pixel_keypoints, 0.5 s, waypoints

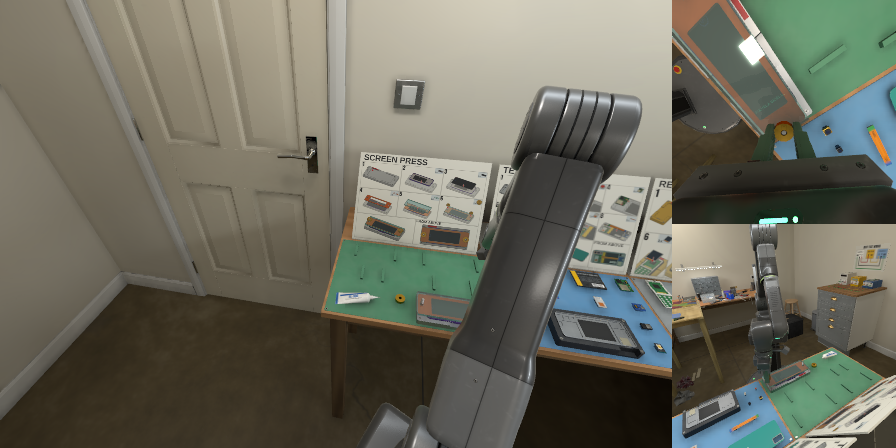R 424 225 802, 0 78 62, 66 -47 58, 25. Base. Camera 726, 0 -78 -63

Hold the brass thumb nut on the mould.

R677581500656626518664628482 B500500500
